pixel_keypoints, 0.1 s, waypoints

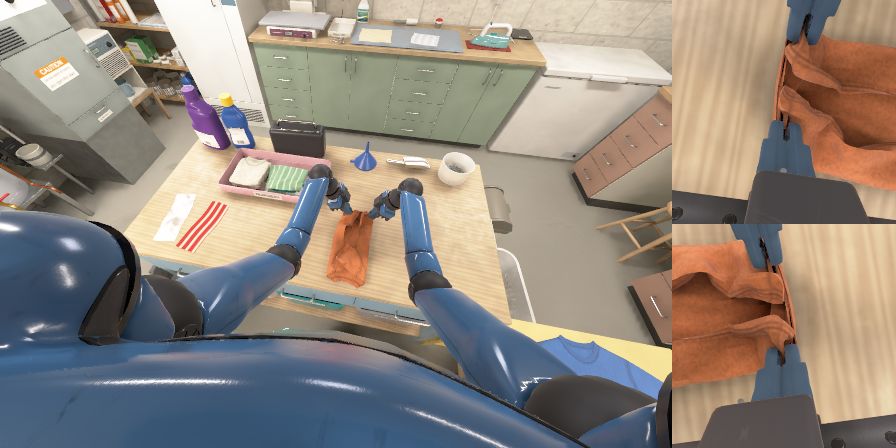R 147 -37 901, -40 32 86, 21 -88 42, 4. L 48 -56 912, 44 47 76, -21 88 -42, 3. Base. Camera 803, 0 -53 -85

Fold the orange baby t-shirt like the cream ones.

R553468477535487485536483479 L497454479510480486510476480 B500499500
